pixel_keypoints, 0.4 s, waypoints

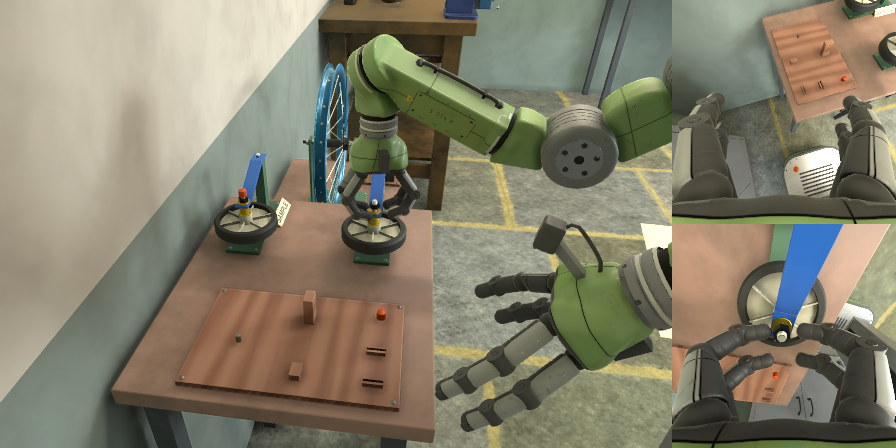R 72 -15 877, 3 87 49, 99 -9 10, 25, tips 19 -20 131, 18 21 130, -18 21 130, -18 -20 130. L 141 120 490, -65 43 63, 44 -47 77, 126, tips 18 74 147, 18 -74 147, -18 -74 147, -18 74 147. Base. Camera 1333, -1 -83 -56

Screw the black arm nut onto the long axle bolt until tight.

R542386497533486496550481499t500506500i500492500m500493500r500506500 L763623499 B500499500
